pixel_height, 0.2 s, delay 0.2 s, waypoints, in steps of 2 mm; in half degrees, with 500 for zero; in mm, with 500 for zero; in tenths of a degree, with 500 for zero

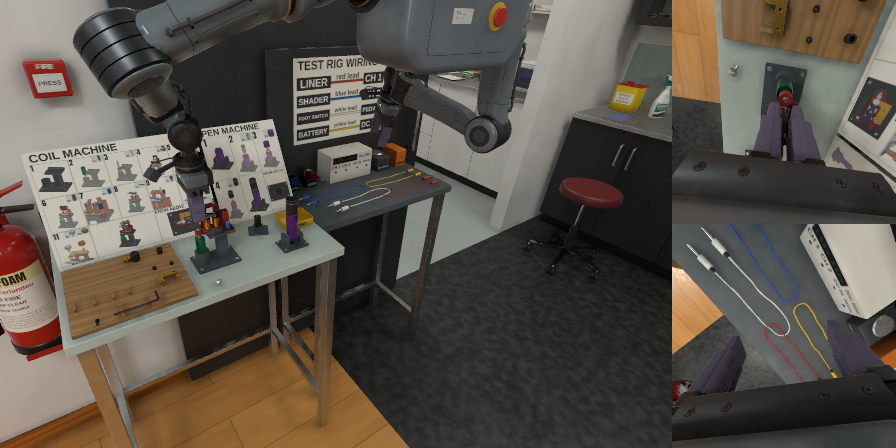R 166 425 1307, -17 98 11, -17 -14 97, 94. L -319 492 838, 0 100 0, -56 0 83, 13. Base. Camera 1523, 2 51 86, 100 -5 0

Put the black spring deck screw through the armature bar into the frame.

R378135549 L196210521500498500499 B500500500
